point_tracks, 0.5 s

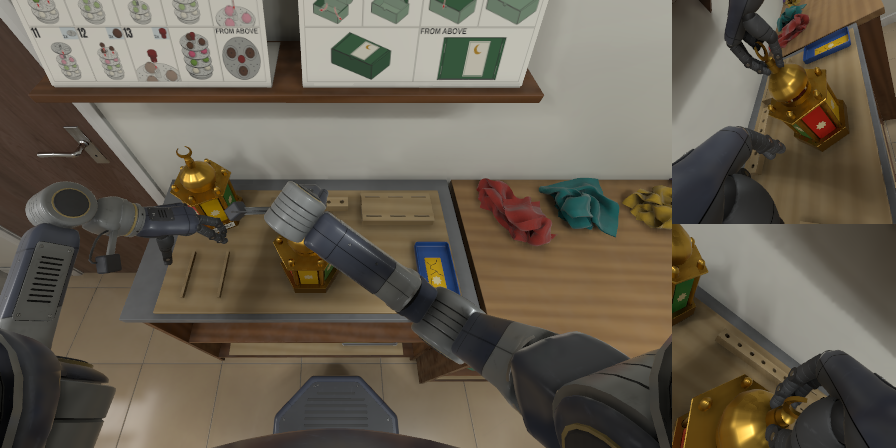R -72 -6 665, 1 52 85, 0 -85 52, 14, tips 15 31 124, 24 59 125, 6 60 125, -10 43 56, -22 42 50. L -298 51 642, 0 54 84, -87 42 -27, 96, tips 15 13 123, 23 -104 125, 6 -106 125, -10 -40 66, -21 -39 59. Base. Head 0 57. Camera 819, 0 -54 -84
0: (296.1, 186.4, 0.563)
1: (302.1, 227.0, 0.656)
2: (303.0, 214.1, 0.674)
3: (0.015, 0.031, 0.124)
4: (0.024, 0.059, 0.125)
5: (0.006, 0.060, 0.125)
6: (-0.010, 0.043, 0.056)
7: (-0.022, 0.042, 0.050)
10: (169.1, 215.5, 0.541)
11: (167.6, 259.3, 0.626)
12: (221.5, 235.5, 0.657)
13: (0.015, 0.013, 0.123)
14: (0.023, -0.104, 0.125)
15: (0.006, -0.106, 0.125)
16: (-0.010, -0.040, 0.066)
17: (-0.021, -0.039, 0.059)
base: (0.000, 0.000, 0.000)
head: (0.000, 1.001)

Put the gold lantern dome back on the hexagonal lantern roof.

0: (297.0, 189.6, 0.572)
1: (303.0, 226.7, 0.669)
2: (303.5, 219.0, 0.679)
3: (0.016, 0.049, 0.118)
4: (0.022, 0.051, 0.122)
5: (0.005, 0.049, 0.120)
6: (-0.010, 0.043, 0.055)
7: (-0.021, 0.041, 0.051)
10: (169.3, 215.5, 0.541)
11: (167.6, 259.3, 0.626)
12: (221.6, 235.5, 0.657)
14: (0.023, -0.106, 0.124)
16: (-0.010, -0.041, 0.066)
